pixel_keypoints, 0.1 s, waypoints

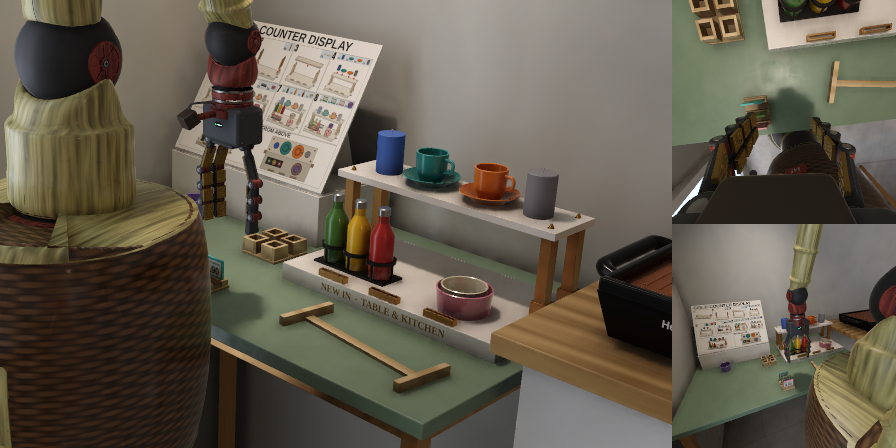R -164 -13 1638, -4 95 31, 68 25 -69, 86. Base. Camera 635, 5 -95 -32

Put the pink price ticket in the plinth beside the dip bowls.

R361380507340477506382502509 B500500501
